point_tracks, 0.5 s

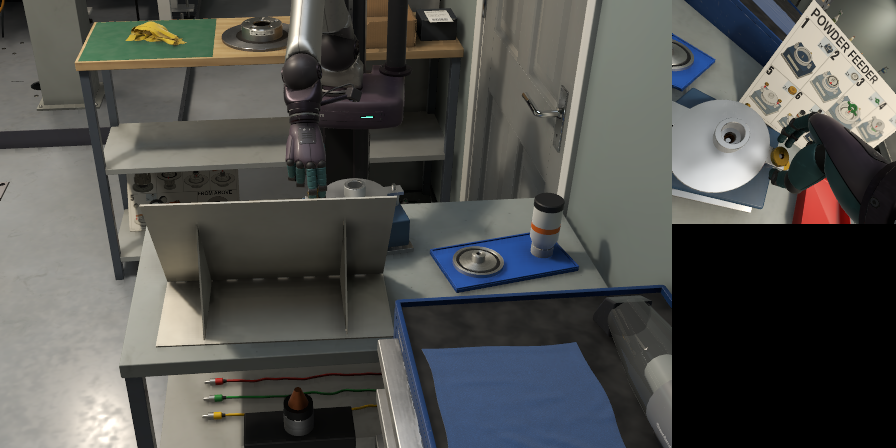R -41 -64 1670, 0 85 53, 10 53 -84, 41, tips 15 18 124, 24 74 125, 7 74 125, -9 40 62, -22 40 56. Base. Camera 958, 0 -85 -53
0: (313.3, 136.8, 1.606)
1: (313.1, 183.5, 1.696)
2: (315.4, 198.7, 1.644)
3: (0.015, 0.018, 0.124)
4: (0.024, 0.074, 0.125)
5: (0.007, 0.074, 0.125)
6: (-0.009, 0.040, 0.062)
7: (-0.022, 0.040, 0.056)
base: (0.000, 0.000, 0.000)

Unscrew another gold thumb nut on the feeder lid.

0: (308.3, 144.5, 1.580)
1: (308.5, 191.6, 1.669)
2: (310.6, 207.0, 1.619)
3: (0.015, 0.019, 0.124)
5: (0.006, 0.074, 0.125)
6: (-0.010, 0.041, 0.066)
7: (-0.021, 0.039, 0.060)
